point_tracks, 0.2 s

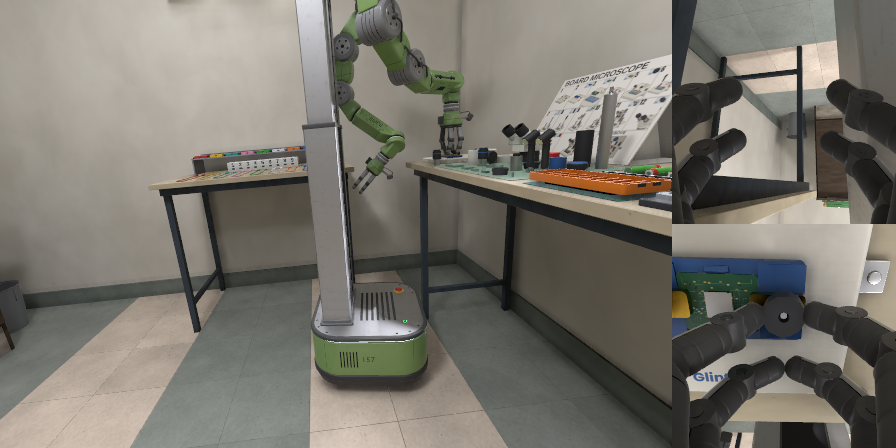R 471 -305 1281, 8 96 25, 12 24 -96, 21, tips 18 -18 147, 18 19 146, -18 8 143, -18 -8 143. L 106 -167 1416, -59 73 34, -20 27 -94, 49, tips 18 33 147, 18 -33 146, -18 -33 146, -18 33 146. Base. Camera 943, -8 -96 -26
0: (450.0, 118.2, 1.250)
1: (447.4, 148.8, 1.300)
2: (452.1, 149.0, 1.261)
3: (0.018, -0.018, 0.147)
4: (0.018, 0.019, 0.146)
5: (-0.018, 0.008, 0.143)
6: (-0.018, -0.008, 0.143)
10: (375.0, 165.3, 1.375)
11: (357.2, 187.6, 1.383)
12: (359.3, 185.1, 1.448)
13: (0.018, 0.033, 0.147)
14: (0.018, -0.033, 0.146)
15: (-0.018, -0.033, 0.146)
16: (-0.018, 0.033, 0.146)
base: (0.000, 0.000, 0.000)

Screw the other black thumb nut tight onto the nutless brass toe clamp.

0: (449.5, 118.5, 1.259)
1: (449.4, 148.7, 1.301)
2: (448.9, 149.1, 1.278)
3: (0.018, -0.015, 0.146)
4: (0.018, 0.015, 0.145)
5: (-0.018, 0.013, 0.145)
6: (-0.018, -0.013, 0.145)
10: (375.1, 165.3, 1.375)
11: (357.3, 187.6, 1.383)
12: (359.3, 185.1, 1.448)
14: (0.018, -0.034, 0.147)
15: (-0.018, -0.034, 0.147)
16: (-0.018, 0.032, 0.147)
